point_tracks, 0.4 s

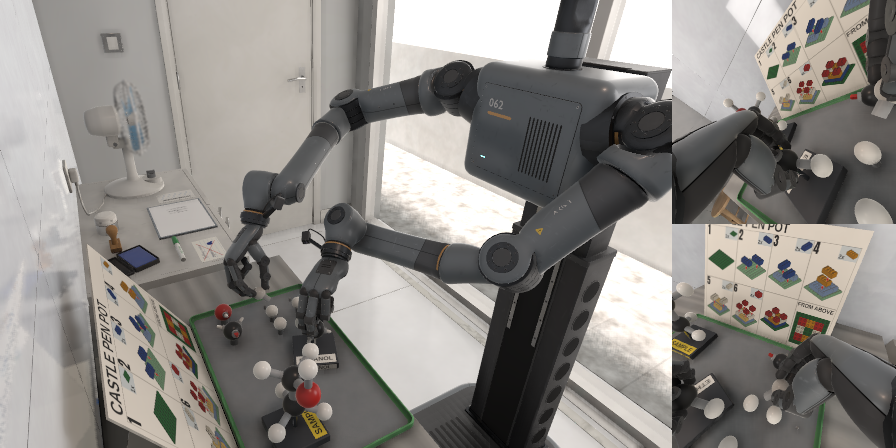R -171 137 949, 38 91 15, -83 41 -37, 16, tips 17 30 123, 25 62 124, 6 65 125, -14 43 57. L -44 202 887, -5 98 18, 36 -15 92, 30, tips 16 -24 123, 26 -70 125, 6 -71 124, -13 -41 63. Base. Camera 1481, 2 -88 -47
0: (233.0, 236.2, 0.931)
1: (263.5, 282.5, 0.956)
2: (248.5, 290.3, 0.942)
3: (0.017, 0.030, 0.123)
4: (0.025, 0.062, 0.124)
5: (0.006, 0.065, 0.125)
6: (-0.014, 0.043, 0.057)
10: (315.7, 265.8, 0.865)
11: (318.0, 318.4, 0.911)
12: (308.1, 327.4, 0.864)
13: (0.016, -0.024, 0.123)
14: (0.026, -0.070, 0.125)
15: (0.006, -0.071, 0.124)
16: (-0.013, -0.041, 0.063)
base: (0.000, 0.000, 0.000)

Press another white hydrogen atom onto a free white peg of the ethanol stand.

0: (233.0, 236.2, 0.931)
1: (260.5, 284.0, 0.953)
2: (251.5, 288.7, 0.945)
3: (0.018, 0.042, 0.120)
4: (0.025, 0.058, 0.123)
5: (0.006, 0.055, 0.121)
6: (-0.013, 0.043, 0.057)
10: (316.2, 263.9, 0.862)
11: (316.9, 318.0, 0.901)
12: (309.7, 324.2, 0.868)
13: (0.021, -0.057, 0.110)
14: (0.024, -0.050, 0.119)
15: (0.006, -0.052, 0.117)
16: (-0.013, -0.041, 0.059)
